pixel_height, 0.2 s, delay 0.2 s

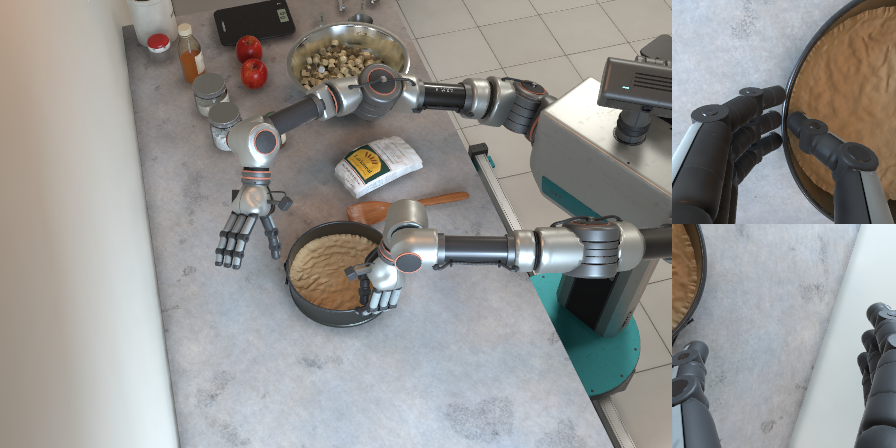R -217 1307 953, -8 70 -71, -54 -62 -56, 126, tips 0 -75 145, 23 74 147, 0 74 147, -23 74 147. L 15 1383 884, -32 94 -14, -40 0 92, 3, tips 0 12 145, 23 -8 146, 0 -9 147, -23 -8 146. Base. Camera 1463, -3 78 62, 100 4 0

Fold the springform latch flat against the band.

R258234208500500500500t500499500i500500500m500500500r500500500 L380280154500500500539t500523499i500476500m500480500r500479500
